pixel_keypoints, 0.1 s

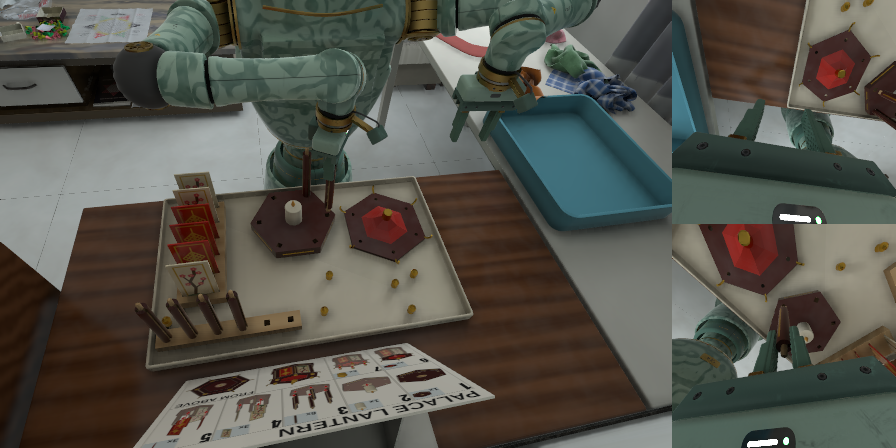R -10 -110 746, -7 59 80, -30 76 -58, 17. L 273 -183 746, -6 59 80, -99 5 -12, 52. Base. Camera 721, 7 -59 -80

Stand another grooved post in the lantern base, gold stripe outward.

R498348502496414495492423509 L656286500 B500500500
